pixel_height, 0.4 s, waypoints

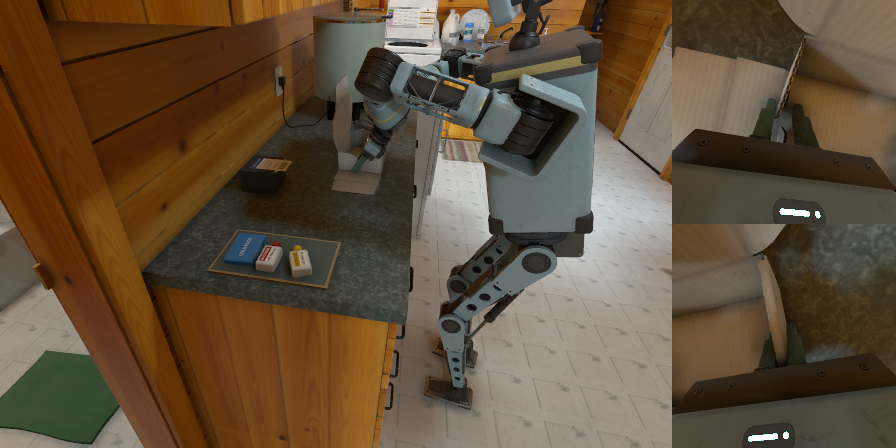R 130 538 1380, -52 84 12, 21 0 98, 9. L 74 544 1163, -53 84 10, 20 0 98, 24. Base. Camera 564, 1 56 83, 100 -1 0

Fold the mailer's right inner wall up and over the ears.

R366146006499499500504 L354167017500500501500 B500500500
